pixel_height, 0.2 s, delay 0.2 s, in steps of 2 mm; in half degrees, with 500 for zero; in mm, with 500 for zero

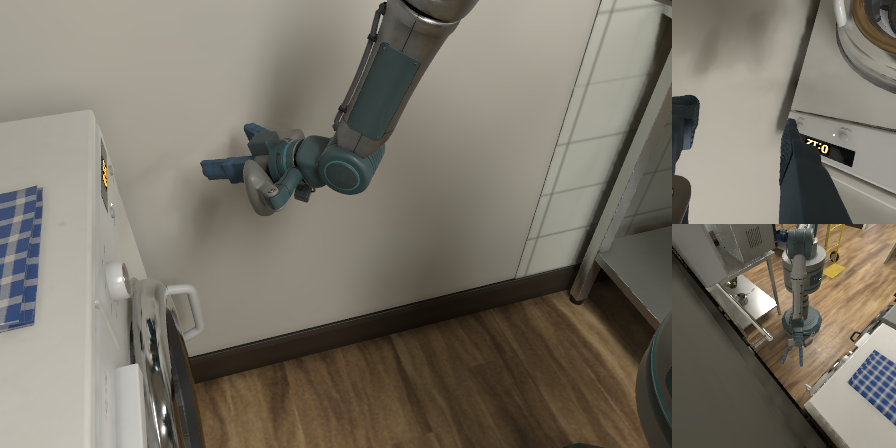R -193 558 725, -86 35 37, -40 0 -92, 90. Camera 1332, 0 68 73, 100 0 0

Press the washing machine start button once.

done
